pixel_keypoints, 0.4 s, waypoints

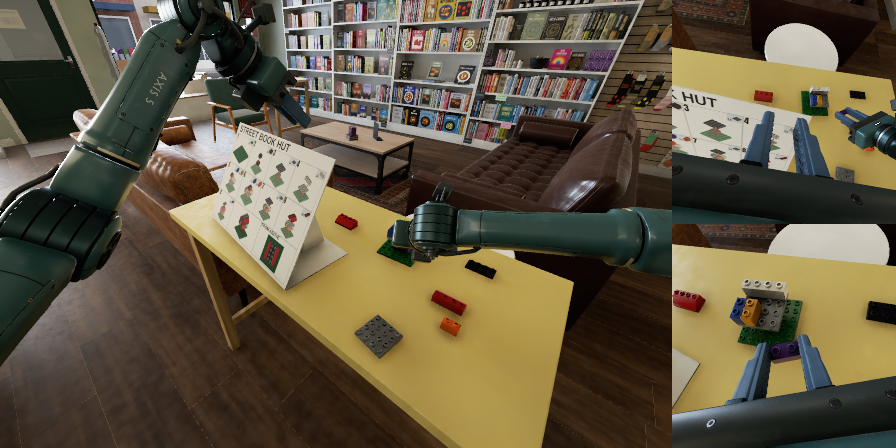R 178 43 597, 17 18 97, 97 13 -19, 30. L -69 -194 499, 51 32 79, 68 41 -61, 22. Base. Camera 454, 0 -84 -55

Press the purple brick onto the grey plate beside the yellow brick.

R605492522573508507581507529 L411266501
